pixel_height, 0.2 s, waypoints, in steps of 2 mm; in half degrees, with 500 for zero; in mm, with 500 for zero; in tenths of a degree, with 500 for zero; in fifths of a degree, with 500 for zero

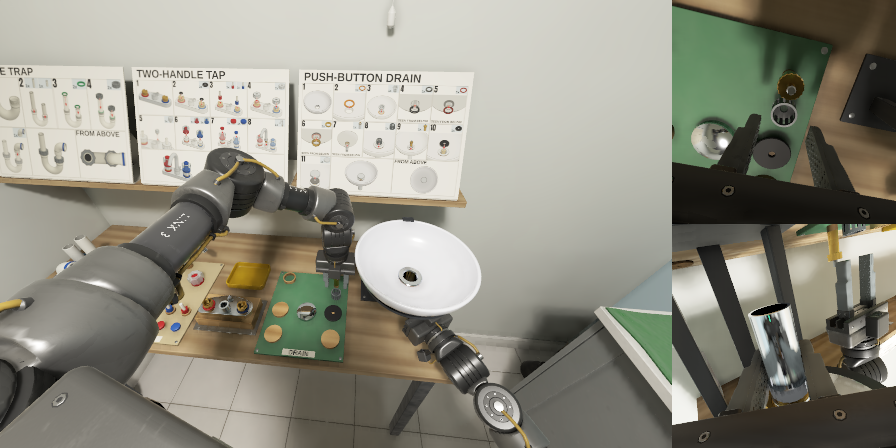R 182 580 402, -45 0 90, -90 0 -45, 32. L 1 633 478, 0 100 0, 99 0 -11, 46. Base. Head 21 40. Camera 1469, 0 64 77, 100 0 0

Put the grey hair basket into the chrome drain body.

R402293445500500500504 L335287406500500499500 B500500500 E495501
